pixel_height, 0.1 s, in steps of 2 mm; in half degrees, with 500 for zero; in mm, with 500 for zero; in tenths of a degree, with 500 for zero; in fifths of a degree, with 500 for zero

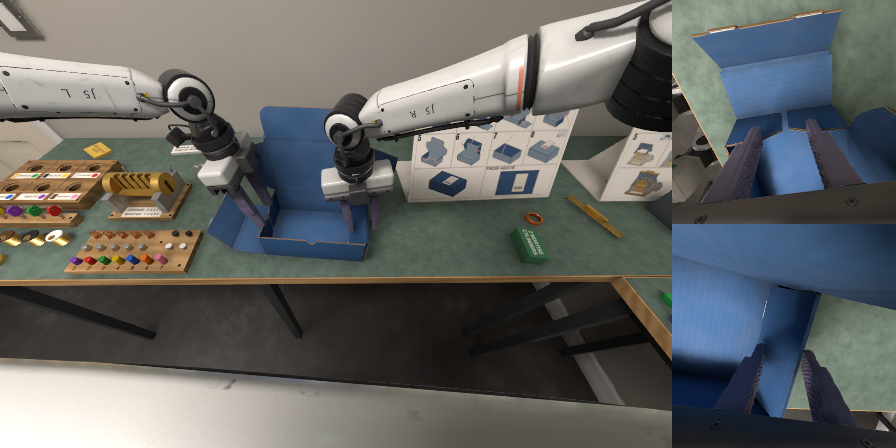R 64 428 322, 17 99 0, 99 -17 3, 44. L -172 402 347, 18 98 -1, 10 -1 100, 53. Base. Head 4 53. Camera 1332, 0 80 61, 100 0 0

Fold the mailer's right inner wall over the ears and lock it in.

R362222454501485489508 L262211462499500501501 B500500500 E500499
